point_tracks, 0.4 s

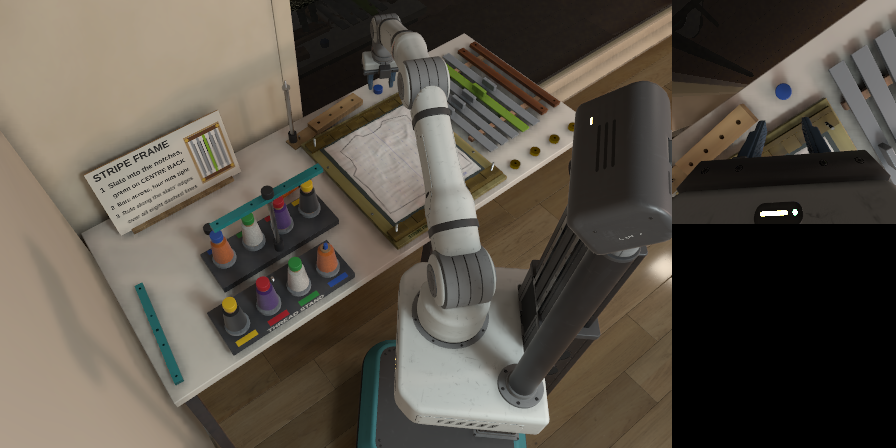R 132 -414 1660, 1 41 91, 99 -12 4, 50. Base. Camera 1998, -4 -57 -82
0: (382.3, 54.9, 1.551)
1: (367.9, 83.9, 1.659)
2: (391.3, 81.4, 1.662)
base: (0.000, 0.000, 0.000)

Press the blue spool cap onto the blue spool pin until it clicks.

0: (379.1, 53.9, 1.598)
1: (365.5, 81.3, 1.708)
2: (388.4, 79.1, 1.709)
